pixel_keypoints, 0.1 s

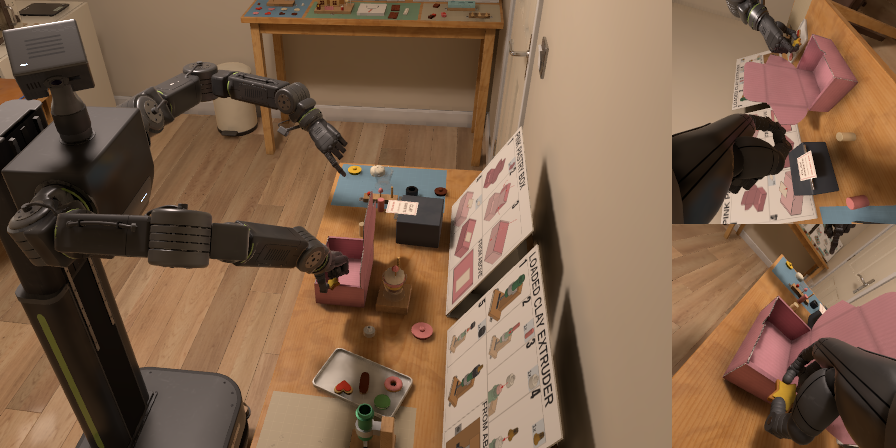R -12 135 1377, 17 81 56, 38 -57 72, 9, tips 14 23 91, 15 54 92, 5 37 55, -8 34 50, -18 34 45. L 14 -161 1590, 62 56 55, -25 -52 81, 0, tips 28 -66 79, 25 -92 102, 4 -34 54, -8 -31 50, -18 -32 45. Base. Camera 1029, -4 -79 -61

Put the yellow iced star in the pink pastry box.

R488499532497565535499556530t500503499i501496498m500500501r500500500l500500500 L475360500t500500500m500500500r500500501l500500500 B500500500
